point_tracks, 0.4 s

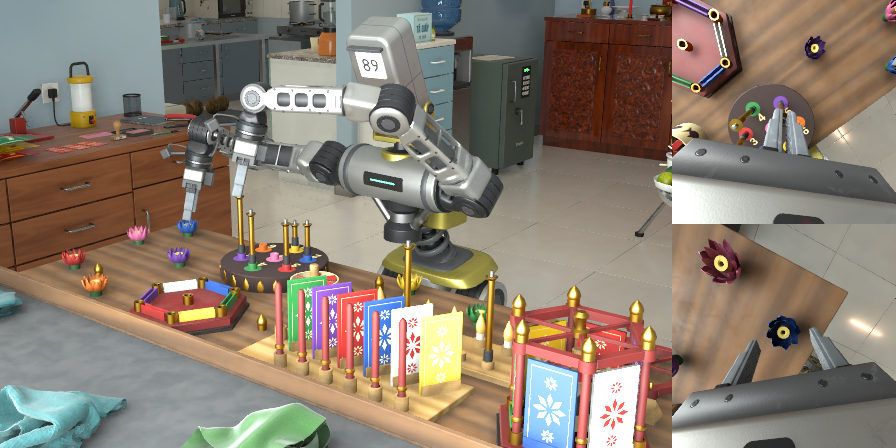R -369 -33 2265, -20 94 28, 0 -28 96, 70. L -213 -74 1955, -23 93 28, 0 -29 96, 6. Base. Camera 680, -1 -96 -29
0: (196.5, 164.5, 2.232)
1: (186.0, 215.0, 2.222)
2: (191.6, 205.3, 2.308)
10: (248.3, 136.3, 1.921)
11: (237.6, 187.7, 1.968)
12: (236.4, 190.7, 1.942)
base: (0.000, 0.000, 0.000)

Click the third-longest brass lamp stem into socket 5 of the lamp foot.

0: (195.6, 164.7, 2.231)
1: (185.4, 215.2, 2.221)
2: (190.9, 205.6, 2.307)
10: (246.5, 135.9, 1.922)
11: (237.7, 187.1, 1.973)
12: (235.9, 191.4, 1.937)
